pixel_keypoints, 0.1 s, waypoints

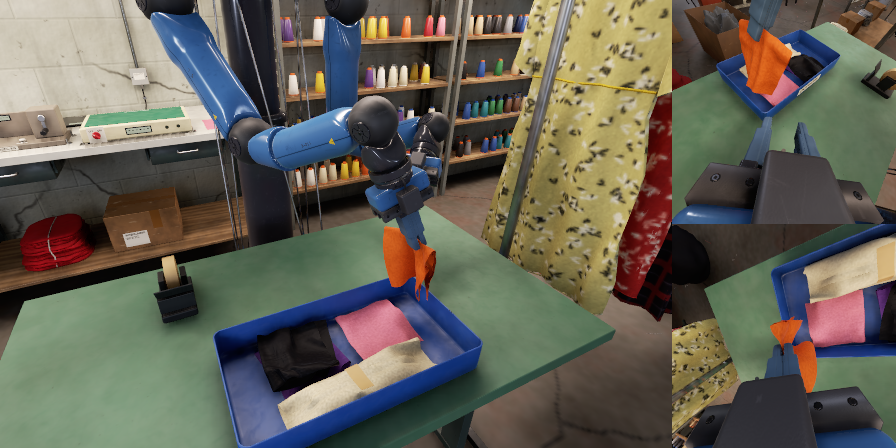R 141 28 655, 38 81 45, -87 48 -13, 3. L 158 -43 832, -37 87 -34, -89 -22 41, 34. Base. Camera 548, -1 -87 -49

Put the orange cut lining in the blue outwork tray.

R557443508585523508571535507 L584406501 B500500500
